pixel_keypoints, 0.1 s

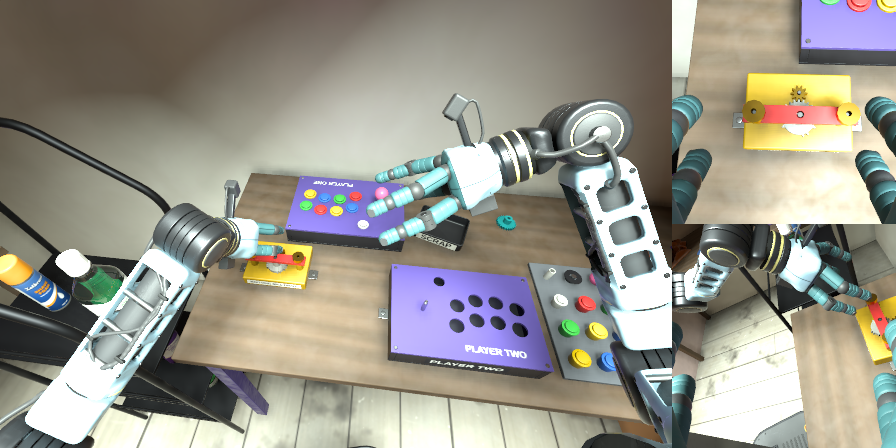R 66 -27 413, -89 32 33, 19 -40 90, 112, tips 19 -66 131, 19 66 131, -19 66 131, -19 -66 131. L -165 27 616, 6 4 100, 99 8 -6, 92, tips 19 54 131, 19 -55 131, -19 -55 131, -19 54 131. Base. Head -7 50. Camera 681, 0 -64 -77

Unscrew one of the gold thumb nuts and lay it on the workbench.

R645416501 L391495554436516541392511539t500489500i500511500m500511500r500489500 B500500500
